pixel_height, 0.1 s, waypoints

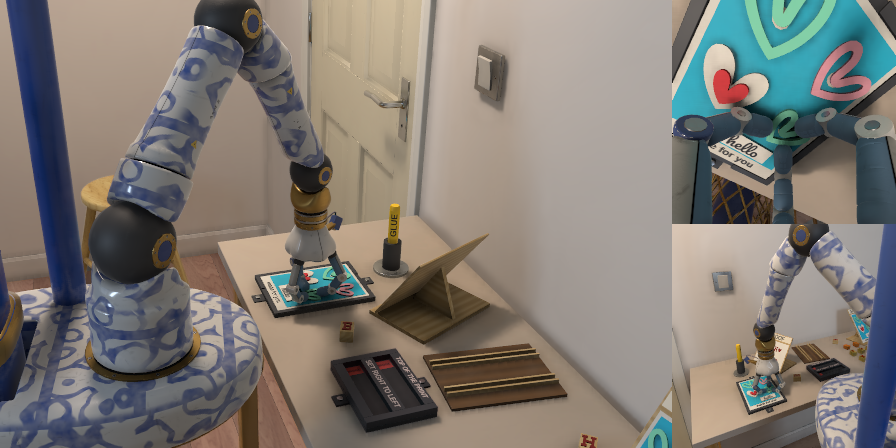R -29 758 1238, 0 100 0, 50 0 -87, 24, tips 0 -20 133, 17 10 133, -18 9 133. Camera 770, 1 44 90, 100 -3 0

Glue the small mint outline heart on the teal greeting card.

R309294011500501500503t500498500i501501500m499501500
